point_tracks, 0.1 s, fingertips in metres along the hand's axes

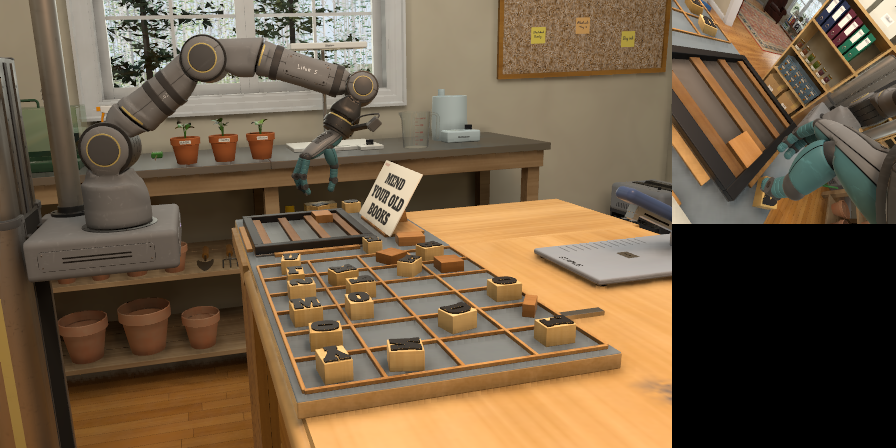R -34 -72 1235, 4 97 25, -92 13 -37, 38, tips 13 14 104, 18 65 105, 3 65 105. Base. Camera 297, -4 -97 -23
0: (314.9, 126.5, 1.206)
1: (331.2, 185.2, 1.246)
2: (304.2, 188.4, 1.225)
3 thumb: (0.013, 0.014, 0.104)
4 index: (0.018, 0.065, 0.105)
5 middle: (0.003, 0.065, 0.105)
base: (0.000, 0.000, 0.000)

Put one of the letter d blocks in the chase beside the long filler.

0: (314.7, 124.3, 1.264)
1: (327.6, 179.9, 1.312)
2: (306.7, 184.0, 1.275)
5 middle: (0.003, 0.064, 0.105)
